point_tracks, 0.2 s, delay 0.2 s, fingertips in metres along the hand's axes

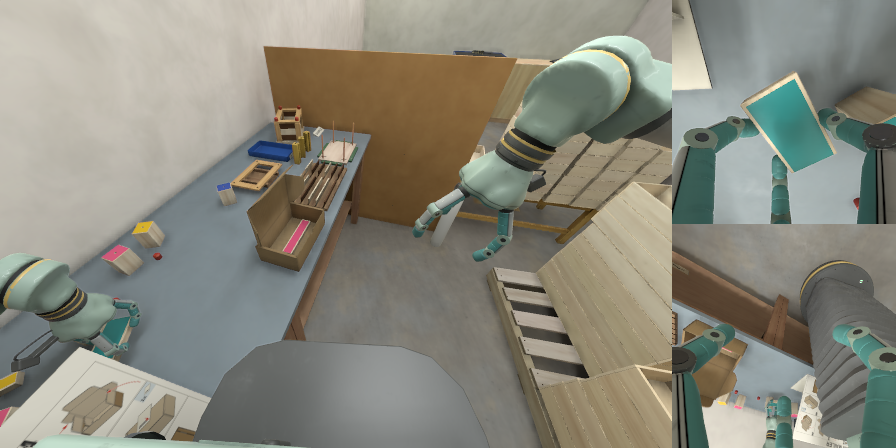R 207 11 412, -26 67 70, -27 65 -71, 112, tips 0 -64 147, 55 32 147, -56 33 147. L -511 262 524, -6 71 70, -97 11 -20, 60, tips 0 47 146, 26 -21 145, -25 -21 145. Base. Head 3 45. Camera 635, 0 -71 -71
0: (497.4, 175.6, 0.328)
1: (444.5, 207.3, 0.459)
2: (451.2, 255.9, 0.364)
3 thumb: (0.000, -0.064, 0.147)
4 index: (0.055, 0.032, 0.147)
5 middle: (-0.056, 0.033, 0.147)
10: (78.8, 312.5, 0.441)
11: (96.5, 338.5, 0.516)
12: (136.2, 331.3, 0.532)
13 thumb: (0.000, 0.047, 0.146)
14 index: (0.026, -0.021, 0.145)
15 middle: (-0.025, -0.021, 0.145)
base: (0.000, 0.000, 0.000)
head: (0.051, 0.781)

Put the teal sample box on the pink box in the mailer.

0: (497.6, 175.6, 0.328)
1: (444.6, 207.3, 0.459)
2: (451.3, 255.8, 0.364)
4 index: (0.055, 0.033, 0.148)
10: (101.8, 274.9, 0.432)
11: (119.9, 304.5, 0.511)
12: (151.3, 302.2, 0.521)
13 thumb: (0.000, 0.026, 0.142)
14 index: (0.018, -0.009, 0.141)
15 middle: (-0.015, -0.008, 0.140)
head: (0.049, 0.781)
